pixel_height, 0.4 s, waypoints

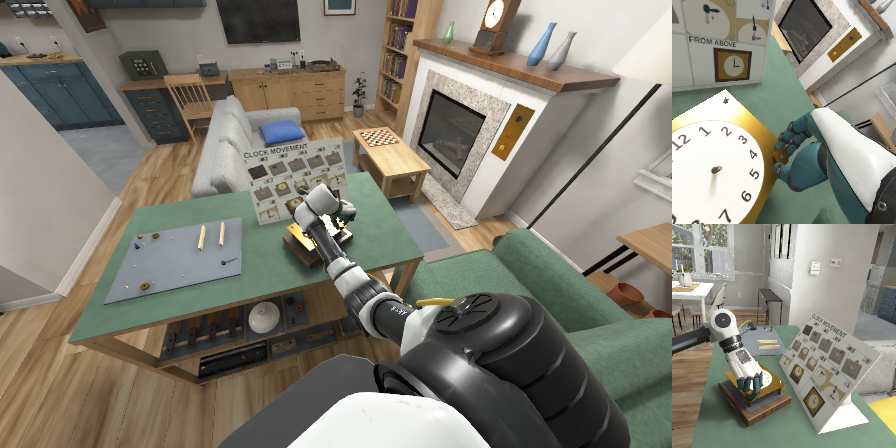R 14 601 580, 0 100 0, 61 0 79, 15, tips 11 30 124, 22 59 125, 3 60 125, -10 43 56, -22 42 51. Base. Head -35 46. Camera 698, 0 72 69, 100 0 0

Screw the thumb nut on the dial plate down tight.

R339223097500503500487t513534485i498481492m502483491r500499500l500500500 B500500500
